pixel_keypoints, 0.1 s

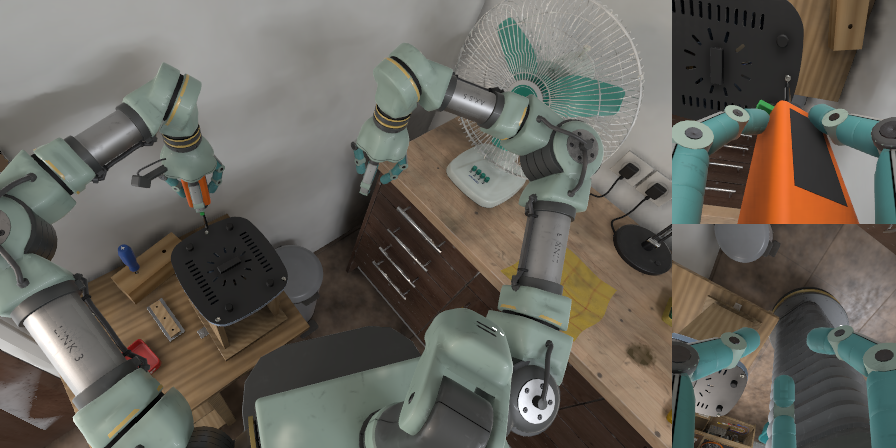R 70 -92 785, -13 54 83, 61 71 -36, 41, tips 0 -29 147, 25 14 147, -25 14 147. L -270 -56 771, -13 55 83, -97 -24 1, 37, tips 0 29 146, 18 -10 145, -25 -15 146. Base. Camera 1066, 13 -54 -83

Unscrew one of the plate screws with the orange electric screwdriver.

R548365499523414501545447498i500500500m500500500 L351393500352453500372460500t500474488i471515479m530524480 B500500500
